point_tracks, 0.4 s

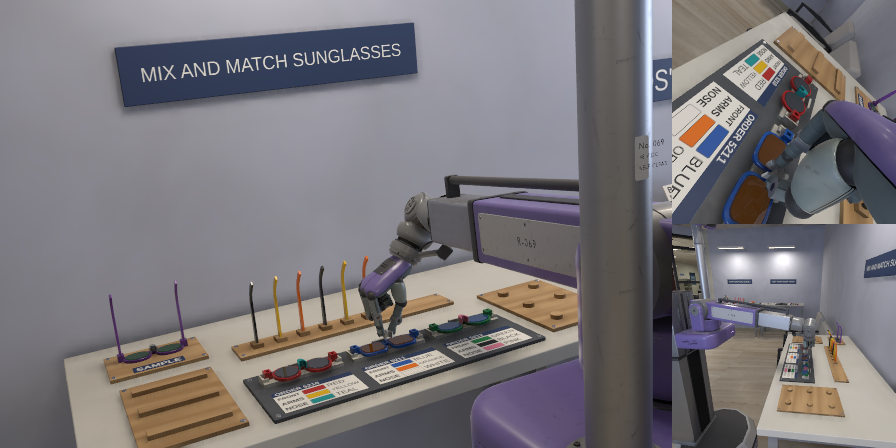R 94 197 1300, 9 97 22, -92 17 -36, 0, tips 15 36 122, 16 59 122, 7 33 70, -8 29 64, -17 31 57. Base. Camera 534, -10 -97 -22
0: (379.6, 266.9, 1.273)
1: (389.5, 326.7, 1.303)
2: (380.0, 329.1, 1.296)
3: (0.015, 0.036, 0.122)
4: (0.016, 0.059, 0.122)
5: (0.007, 0.033, 0.070)
6: (-0.008, 0.029, 0.064)
7: (-0.017, 0.031, 0.057)
base: (0.000, 0.000, 0.000)

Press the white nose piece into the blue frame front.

0: (380.6, 270.7, 1.274)
1: (389.3, 330.6, 1.304)
2: (379.5, 332.7, 1.298)
3: (0.017, 0.049, 0.118)
4: (0.017, 0.048, 0.119)
5: (0.007, 0.033, 0.069)
6: (-0.008, 0.029, 0.063)
7: (-0.016, 0.031, 0.058)
